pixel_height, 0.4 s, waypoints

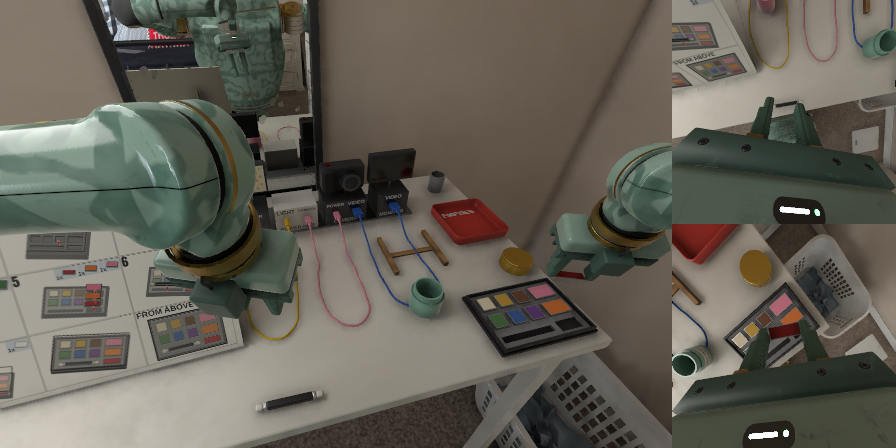R 374 372 349, 15 94 30, 97 -8 -23, 43. L -86 292 227, 4 96 29, 99 1 -17, 29. Base. Camera 488, 0 62 78, 100 0 0

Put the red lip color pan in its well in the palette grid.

R588307065495454500490 L258300195500501500500 B500500500
